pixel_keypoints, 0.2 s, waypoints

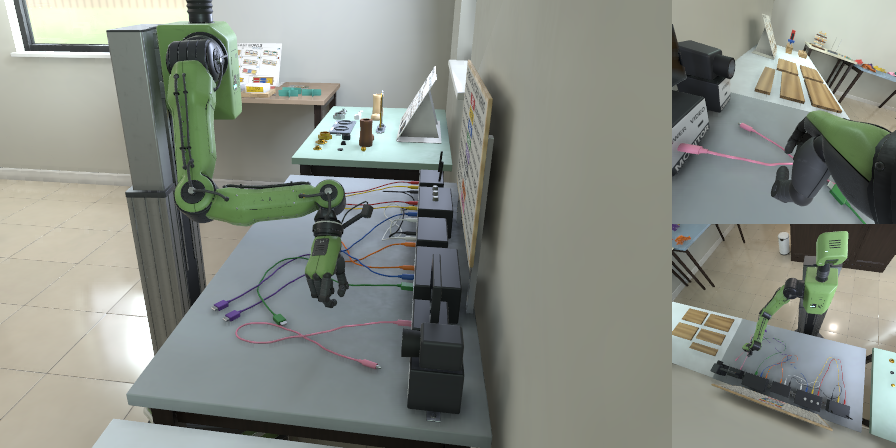R 4 163 1095, 25 92 29, -42 37 -83, 11, tips 17 28 106, 18 66 108, 6 43 74, -10 41 66. Base. Camera 663, 0 -91 -41

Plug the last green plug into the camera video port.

R425519553447594533434603533t500501500i500500500m500500500r500500500 B500500501
